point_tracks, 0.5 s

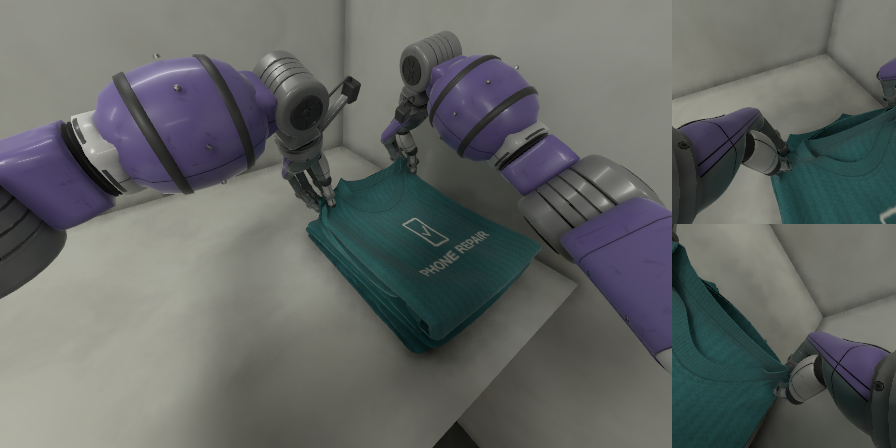R 162 -127 587, 45 71 55, -55 -26 79, 2, tips 17 37 125, 20 56 127, 3 53 126, -13 47 122. L -13 -46 492, 44 71 55, 56 26 -79, 1, tips 13 -41 125, 20 -56 127, 4 -58 126, -12 -51 120. Base. Head -15 40. Camera 382, 0 -77 -64
0: (389.5, 116.5, 0.522)
1: (411.3, 166.8, 0.579)
2: (403.6, 166.0, 0.596)
3: (0.017, 0.037, 0.125)
4: (0.020, 0.056, 0.127)
5: (0.003, 0.053, 0.126)
6: (-0.013, 0.047, 0.122)
10: (294.0, 142.3, 0.426)
11: (331.0, 199.4, 0.484)
12: (324.9, 197.3, 0.500)
13: (0.013, -0.041, 0.125)
14: (0.020, -0.056, 0.127)
15: (0.004, -0.058, 0.126)
16: (-0.012, -0.051, 0.120)
base: (0.000, 0.000, 0.000)
head: (-0.260, 0.698)

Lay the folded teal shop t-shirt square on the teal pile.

0: (383.4, 124.7, 0.542)
1: (406.2, 172.5, 0.596)
2: (399.6, 171.9, 0.612)
3: (0.019, 0.070, 0.109)
4: (0.019, 0.033, 0.117)
5: (0.005, 0.041, 0.120)
10: (291.1, 150.9, 0.445)
11: (327.7, 205.2, 0.500)
12: (322.3, 203.4, 0.516)
13: (0.019, -0.074, 0.108)
14: (0.019, -0.033, 0.117)
15: (0.005, -0.047, 0.121)
16: (-0.012, -0.050, 0.120)
head: (-0.259, 0.698)
